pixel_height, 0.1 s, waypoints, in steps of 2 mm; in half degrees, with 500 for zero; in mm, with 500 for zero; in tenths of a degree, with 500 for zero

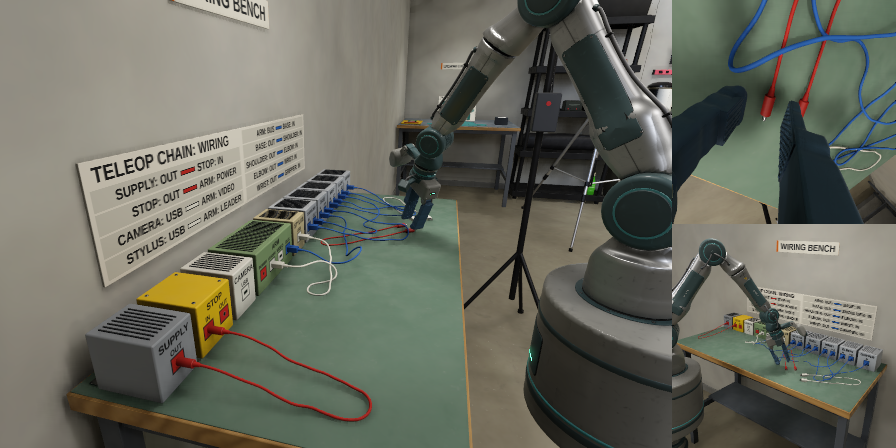R 210 366 1091, -15 93 35, -38 -38 85, 36. Base. Camera 1239, 0 34 94, 100 0 0

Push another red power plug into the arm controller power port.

R405226419500500500483 B500500500
